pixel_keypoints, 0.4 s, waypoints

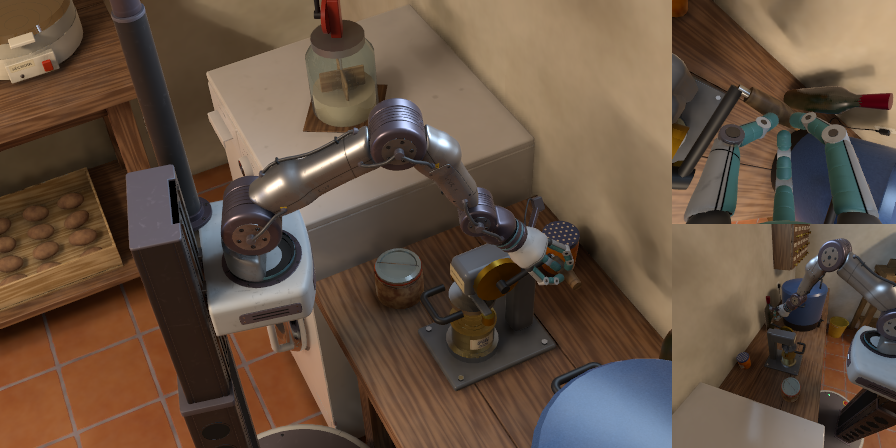R 410 83 1753, 74 45 50, 36 36 -86, 14, tips 0 -14 123, 12 7 123, -12 7 123. Camera 2405, -10 -69 -71

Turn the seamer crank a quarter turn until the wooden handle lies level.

R686537513718575516730589514t500500500i501500500m500500500
